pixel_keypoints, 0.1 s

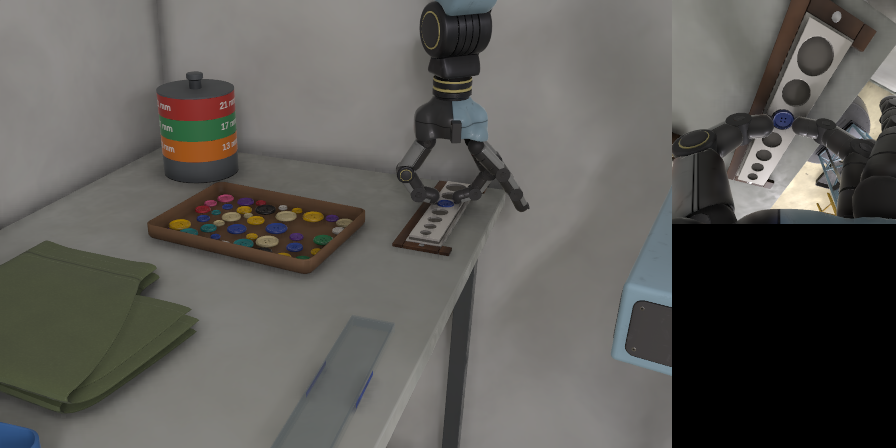R 180 -38 1187, 2 90 43, 100 -2 -1, 20, tips 0 -24 157, 30 115 164, 0 19 160, -30 115 164. Base. Camera 479, 0 -91 -42

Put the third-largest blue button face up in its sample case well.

R612351496595457496623457496t500496500i500503498m500504500r500503499
